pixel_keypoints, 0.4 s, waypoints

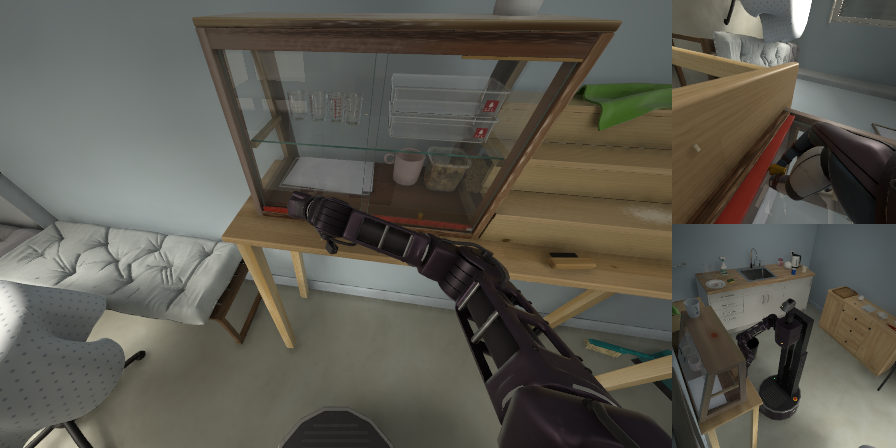R -75 -45 605, 14 -22 97, -99 -8 13, 2, tips 12 28 105, 13 50 106, 6 37 56, -8 35 49, -18 34 45. Base. Head 0 45. Camera 1447, 0 -71 -71

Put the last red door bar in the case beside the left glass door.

R459487505474476506469475504t500507498i501493498m500500501r500500500l500499501 B500500500
